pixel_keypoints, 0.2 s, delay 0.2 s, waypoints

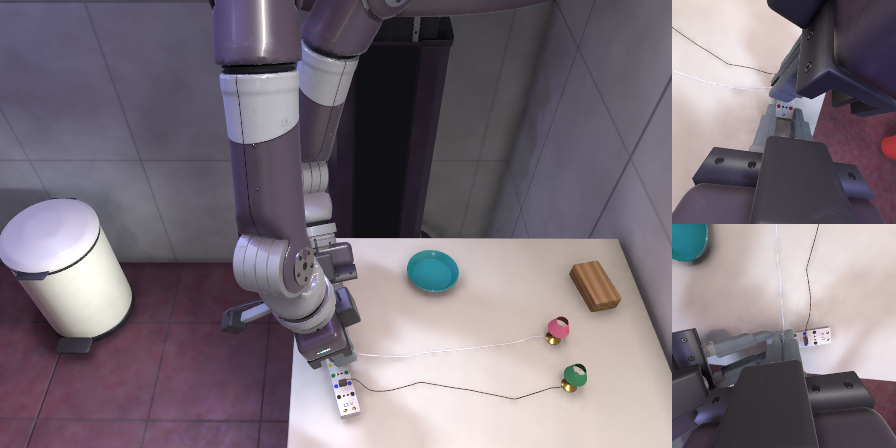R 8 163 735, 31 57 76, 25 73 -64, 5. L -7 153 772, 19 98 0, -97 19 -16, 24. Camera 703, -1 -65 -76

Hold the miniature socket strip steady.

R473627502503680500508700504 L477537501486671503500665498
